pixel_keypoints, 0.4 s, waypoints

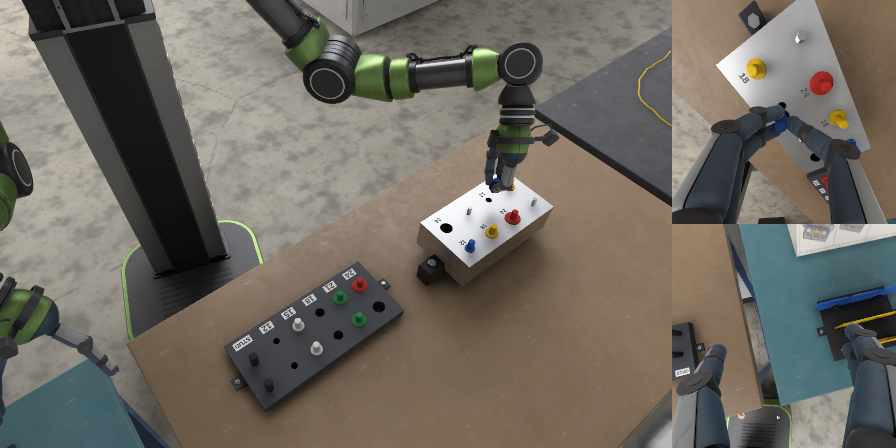R -394 230 702, 20 91 36, -89 32 -33, 126, tips 0 -75 146, 12 74 147, -12 74 147. L 323 -83 1011, 0 62 79, -1 79 -62, 2, tips 0 10 145, 12 -9 146, -12 -9 147. Base. Camera 896, 0 -62 -79

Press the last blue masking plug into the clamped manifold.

R183635500 L669388528654456527653448523t500496499i500502499m500504499 B500500500
